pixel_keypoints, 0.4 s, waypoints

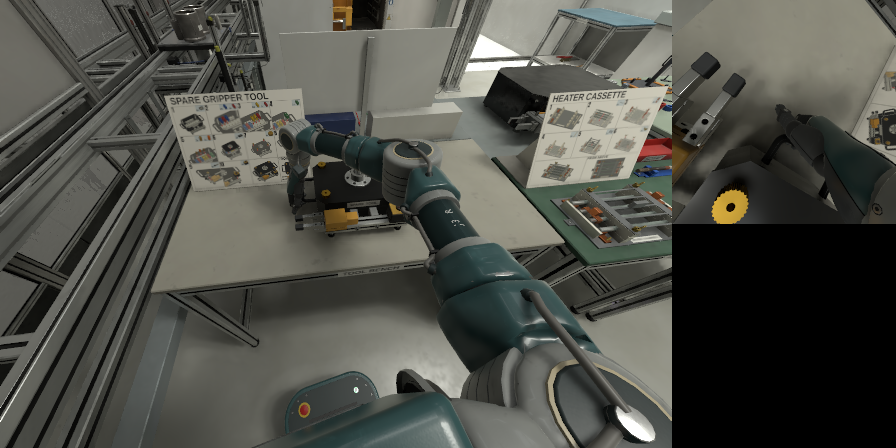R -76 -80 742, 56 46 69, -82 42 38, 0, tips 65 95 79, 22 72 101, 5 76 107, -13 71 102, -31 62 87. Base. Head -17 52. Camera 1418, 0 -61 -79

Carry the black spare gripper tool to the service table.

R455429501482460501477464501i500484485m500483483r501483484l502488486 B500500500
